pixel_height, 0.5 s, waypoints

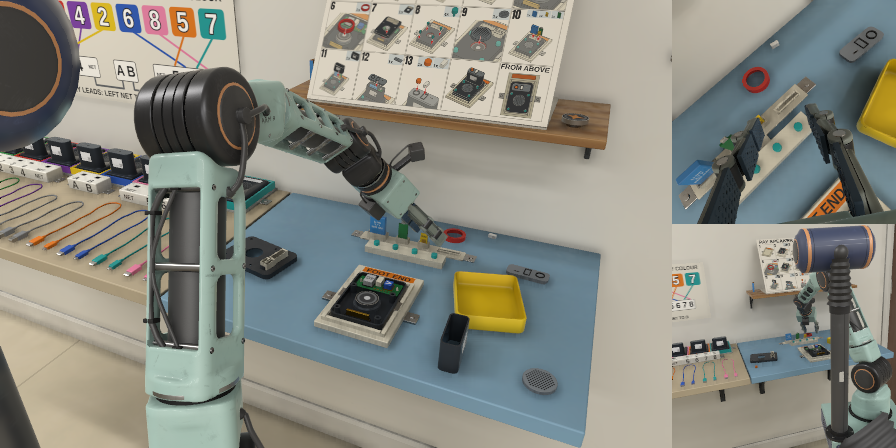R 165 502 903, 56 74 37, 54 1 -84, 52. Base. Camera 578, 0 48 88, 100 1 0

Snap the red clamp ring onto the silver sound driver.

R450221050500470501500 B500501500
